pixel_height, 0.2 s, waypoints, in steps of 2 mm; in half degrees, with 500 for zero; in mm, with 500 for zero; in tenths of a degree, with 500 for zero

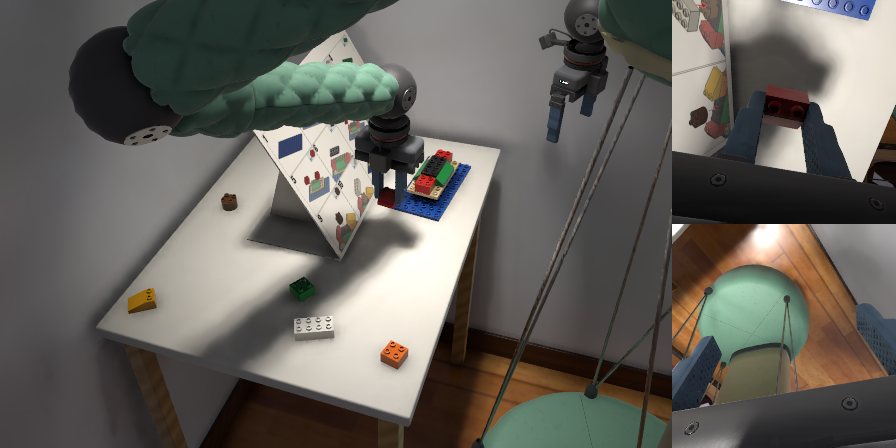R 405 696 1092, 0 100 0, 70 0 71, 110. L 59 751 966, 0 100 0, 87 0 -49, 30. Base. Camera 1548, -3 65 76, 100 5 0

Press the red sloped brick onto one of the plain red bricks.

R569121426 L406177399500499500470 B500500500
